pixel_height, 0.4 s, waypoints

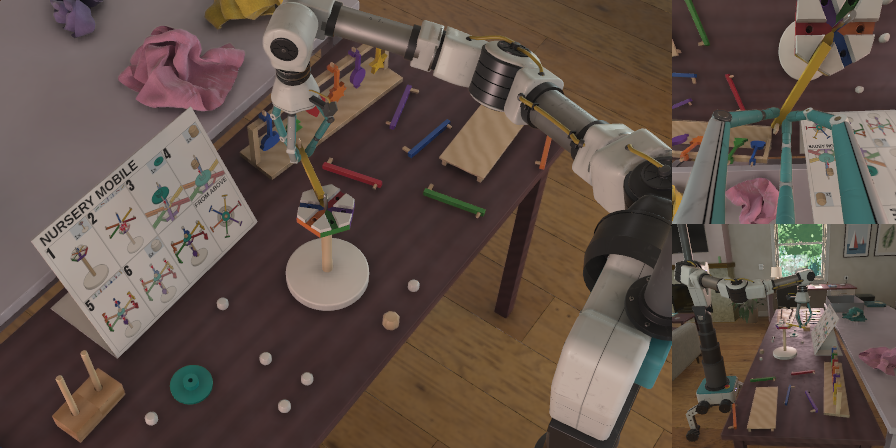R -75 1349 1204, 2 100 0, -94 2 -34, 6, tips 0 -13 197, 4 7 196, -3 7 196. Base. Camera 1574, -1 79 61, 100 1 0

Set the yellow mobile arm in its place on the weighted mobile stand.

R299153225500499500494t500499500i501500500m499500500 B500500500
